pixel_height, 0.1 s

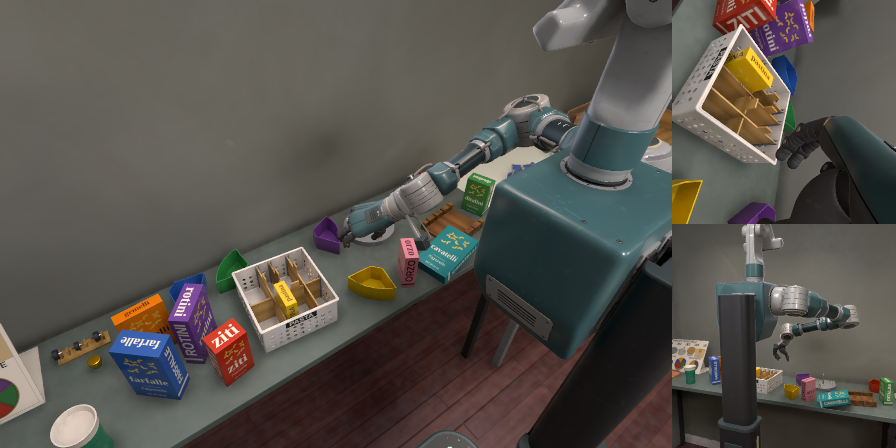R 56 691 755, -11 88 47, -97 0 -24, 57, tips 15 11 124, 24 82 125, 7 83 125, -10 40 66, -21 39 59. Base. Camera 921, -1 65 76, 100 1 0

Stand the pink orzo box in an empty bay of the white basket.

R377238209501507500499t500500500i500500500m500500500l500500500 B500500500
